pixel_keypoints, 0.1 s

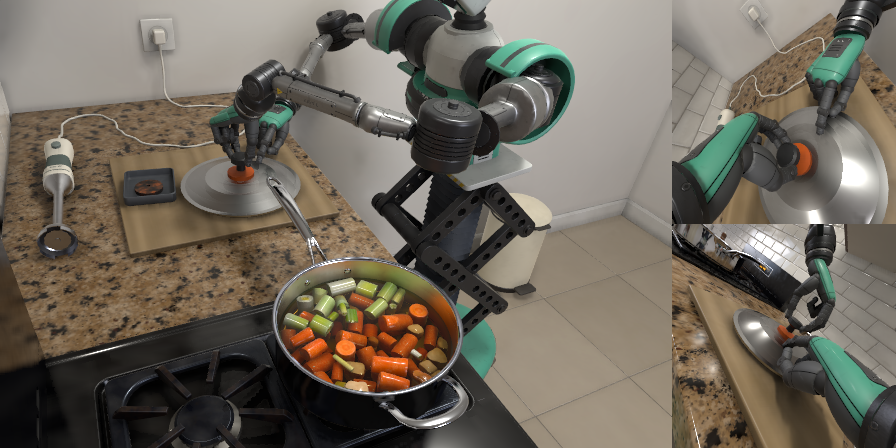R -161 -149 1235, -25 96 15, -34 6 -94, 0, tips 33 78 95, 29 110 121, 5 40 64, -10 37 59, -22 37 54. L -197 -142 1098, -7 82 57, 68 45 -58, 32, tips 15 -23 124, 23 -70 125, 6 -70 125, -10 -43 56, -22 -42 51. Base. Camera 1521, 7 -82 -57

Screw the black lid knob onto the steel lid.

R441329500431405501427404501t500500500i498497501m500500500r500500500l500500500 L403316500406405501403393500t503468489i498517495m500515494r500500500l501501501 B500500500
